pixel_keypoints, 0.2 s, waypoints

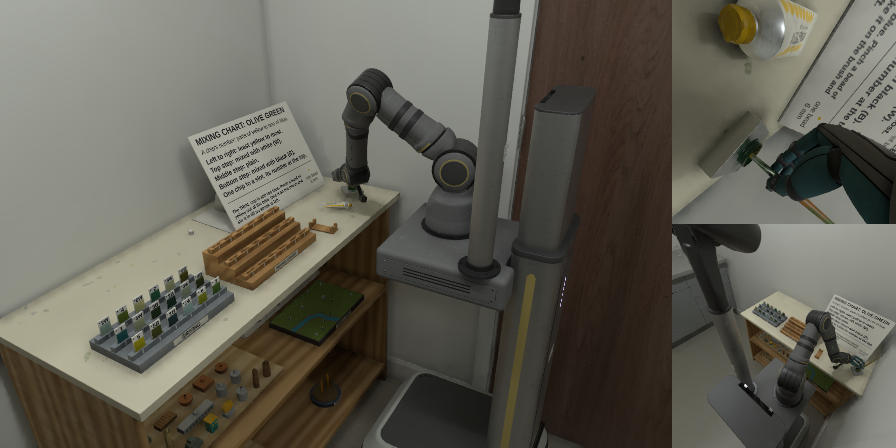R 47 -156 1755, 45 -13 89, -89 -4 45, 4, tips 12 31 105, 17 47 106, 3 49 105. Base. Camera 1535, -3 -89 -46

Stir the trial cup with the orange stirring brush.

R496430496515427498510427495t501509497i500493497m500498499 B500500500
